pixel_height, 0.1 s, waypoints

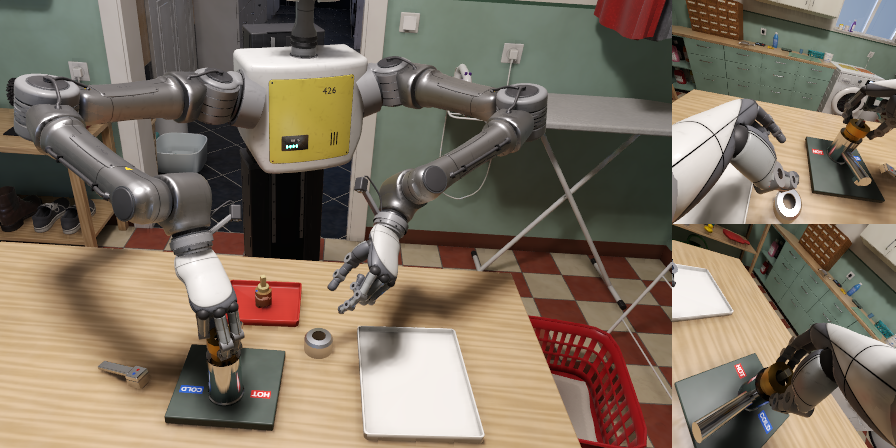R -151 626 656, -1 100 0, 49 0 -87, 42, tips 14 21 134, 27 79 135, 7 79 136, -11 47 60. L 40 619 768, -67 71 -21, -30 0 95, 31, tips 13 -18 134, 16 -83 135, 7 -47 80, -11 -44 72. Base. Camera 773, 3 52 85, 100 -6 0

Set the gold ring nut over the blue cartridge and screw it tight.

R221340139499500502486t497519496i498491499m500491497r500499500 L338294154500500500501t500502500i500500500m500500500r500500499 B500500500
